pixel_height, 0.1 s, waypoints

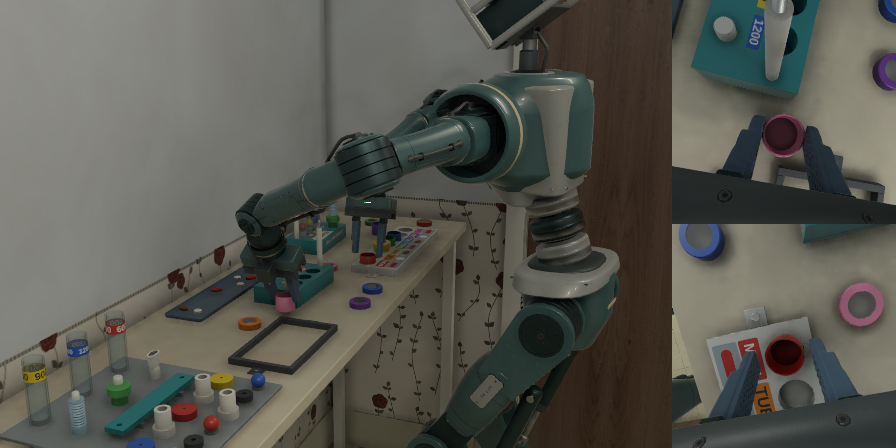R 66 507 1680, -10 97 -24, -93 0 38, 48. L -107 511 1398, 18 88 44, 92 0 -38, 37. Base. Camera 557, 0 26 97, 100 1 0

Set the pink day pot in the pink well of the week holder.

R383227100511500495500 L265262100500500500497 B501500500
